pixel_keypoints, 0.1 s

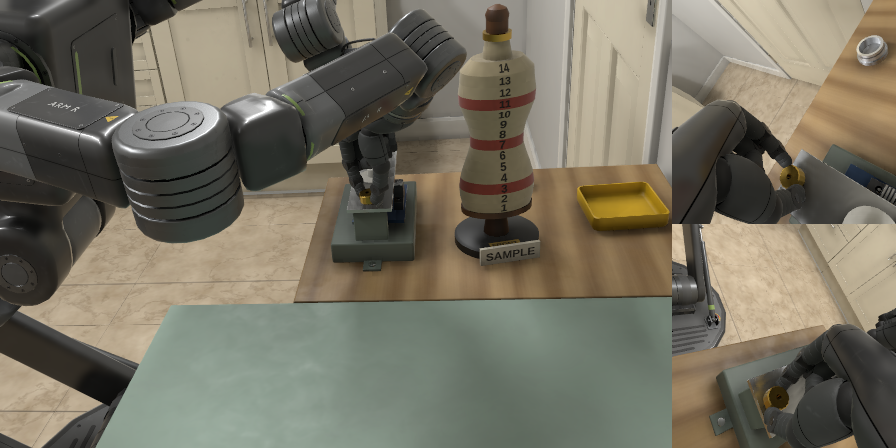R 42 -42 937, 10 87 48, -55 -35 76, 8, tips 15 31 124, 16 63 126, 6 45 62, -11 43 56, -22 42 51. L 60 -120 1072, 11 87 48, -60 44 -67, 9, tips 15 -30 124, 15 -63 125, 7 -45 63, -10 -43 56, -22 -42 51. Base. Camera 518, -10 -87 -48

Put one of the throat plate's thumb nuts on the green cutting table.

R523319499536455502526447496t503511497i502483495m500500500r500500500l500500500 L533256499533383497546370500t500502500i500498500m500500500r500500500l500500500 B500500500
